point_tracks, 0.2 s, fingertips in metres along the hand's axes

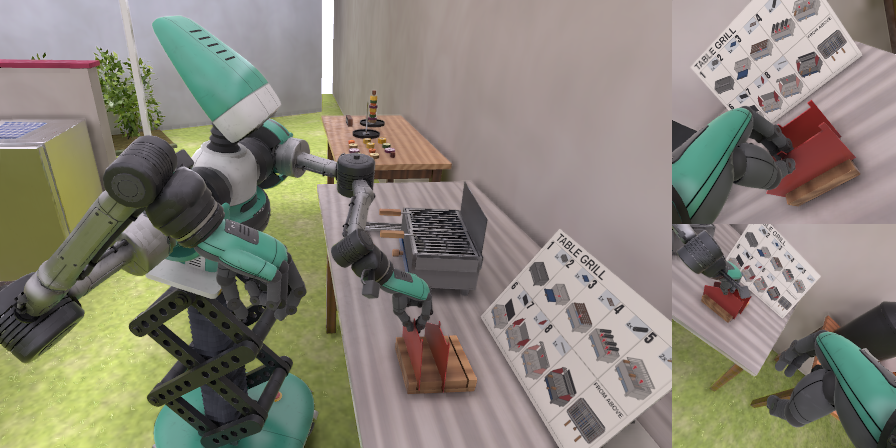R -96 107 542, -2 89 45, 98 -6 16, 32, tips 15 23 124, 24 71 126, 6 71 125, -10 41 66, -21 40 60. L 159 209 872, 13 88 46, -99 14 0, 0, tips 15 -41 124, 23 -52 125, 6 -52 125, -10 -40 61, -21 -40 55. Base. Camera 709, 2 -89 -45
0: (253.3, 223.0, 0.488)
1: (238.9, 308.9, 0.538)
2: (280.5, 305.0, 0.547)
3 thumb: (0.015, 0.023, 0.124)
4 index: (0.024, 0.071, 0.126)
5 middle: (0.006, 0.071, 0.125)
6 ring: (-0.010, 0.041, 0.066)
7 little: (-0.021, 0.040, 0.060)
10: (410.0, 276.5, 0.818)
11: (407.8, 325.3, 0.872)
12: (417.4, 323.9, 0.872)
13 thumb: (0.015, -0.041, 0.124)
14 index: (0.023, -0.052, 0.125)
15 middle: (0.006, -0.052, 0.125)
16 ring: (-0.010, -0.040, 0.061)
17 little: (-0.021, -0.040, 0.055)
base: (0.000, 0.000, 0.000)

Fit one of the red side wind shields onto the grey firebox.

0: (252.9, 222.9, 0.488)
1: (238.6, 308.8, 0.538)
2: (280.2, 304.9, 0.547)
5 middle: (0.006, 0.070, 0.125)
6 ring: (-0.010, 0.041, 0.065)
10: (410.5, 267.1, 0.807)
11: (408.3, 317.1, 0.862)
12: (418.1, 315.7, 0.862)
13 thumb: (0.020, -0.075, 0.104)
14 index: (0.019, -0.035, 0.117)
15 middle: (0.005, -0.033, 0.114)
16 ring: (-0.010, -0.040, 0.059)
17 little: (-0.021, -0.040, 0.054)
